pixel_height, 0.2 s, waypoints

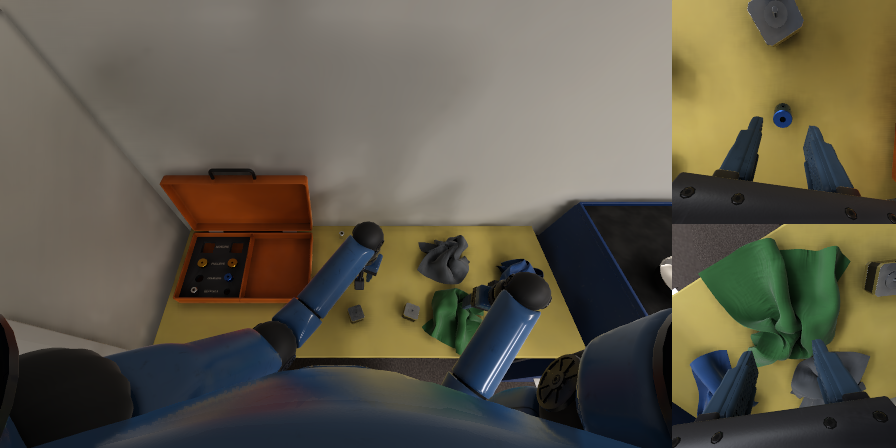R 387 755 216, 4 99 14, -96 0 29, 58. L 76 806 335, -1 100 -1, -92 0 39, 45. Base. Head 0 57. Camera 887, 0 84 54, 100 0 0

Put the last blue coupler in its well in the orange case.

R478306132 L360273079500500499500 B500500500
